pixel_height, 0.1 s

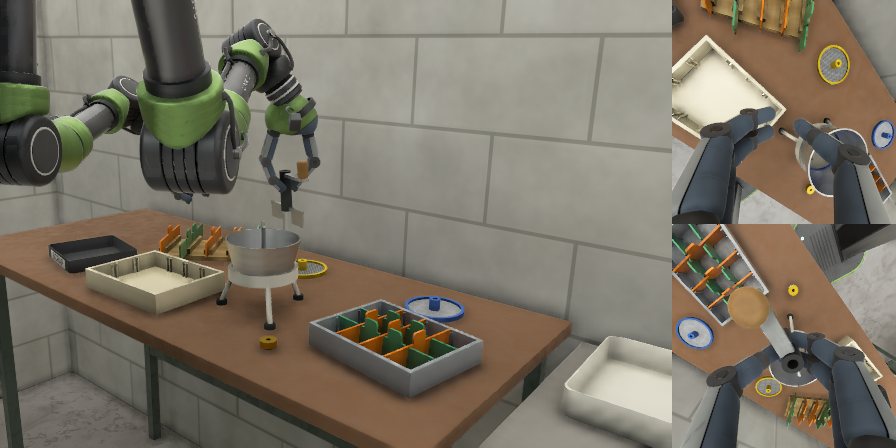R -77 207 1084, -3 100 0, -97 -3 -24, 6, tips 0 -9 144, 12 14 146, -12 13 146. L -288 272 1298, 23 92 32, 97 -24 0, 20, tips 0 19 145, 12 -18 147, -12 -18 147. Base. Camera 497, 1 25 97, 100 -3 0

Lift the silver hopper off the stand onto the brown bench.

R298185296499505500494t500528482i500474486m500474487 L213204207498518494501t500500500i500500500m500500500 B500500500
